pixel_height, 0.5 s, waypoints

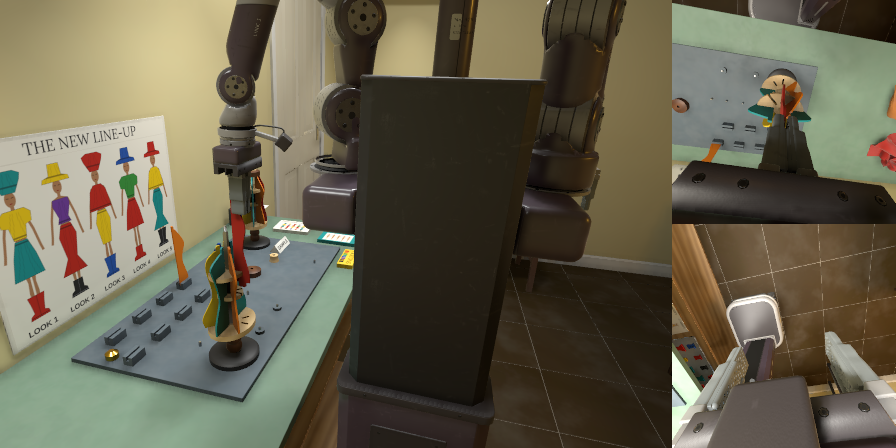R 533 271 907, 0 100 0, 96 0 -26, 94. L -179 250 748, -2 100 0, -29 -1 -96, 3. Base. Camera 621, 1 35 94, 100 -2 0

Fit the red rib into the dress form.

R559200350500500500500 L242237306500498497497 B500500500
